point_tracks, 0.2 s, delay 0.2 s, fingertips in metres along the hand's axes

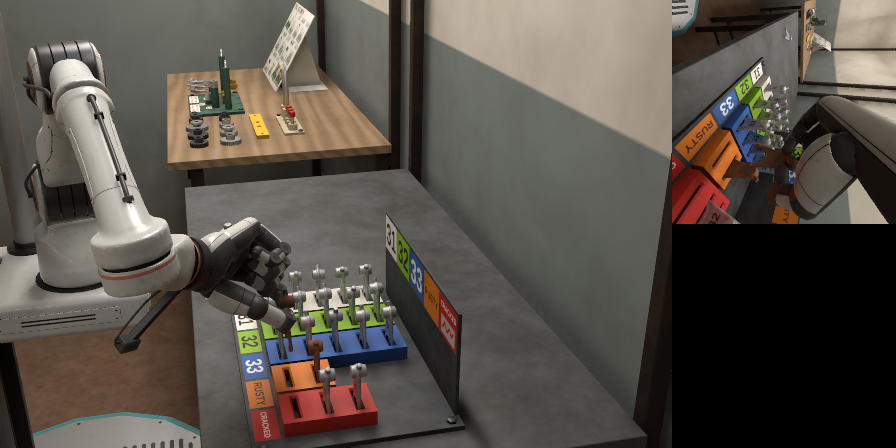R -60 121 1112, 79 48 38, -18 -41 89, 9, tips 24 44 154, 25 84 156, 9 64 89, -15 61 80, -31 59 72. Base. Camera 665, -2 -92 -38
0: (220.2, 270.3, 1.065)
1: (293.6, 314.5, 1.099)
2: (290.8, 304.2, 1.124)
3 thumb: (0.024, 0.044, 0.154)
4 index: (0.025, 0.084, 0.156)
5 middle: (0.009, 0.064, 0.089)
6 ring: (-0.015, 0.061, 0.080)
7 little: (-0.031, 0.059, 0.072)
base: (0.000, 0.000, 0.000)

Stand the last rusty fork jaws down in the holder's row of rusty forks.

0: (220.5, 295.4, 1.067)
1: (292.4, 339.3, 1.102)
2: (290.7, 332.0, 1.120)
3 thumb: (0.025, 0.055, 0.150)
4 index: (0.027, 0.074, 0.151)
6 ring: (-0.015, 0.061, 0.079)
7 little: (-0.030, 0.059, 0.073)
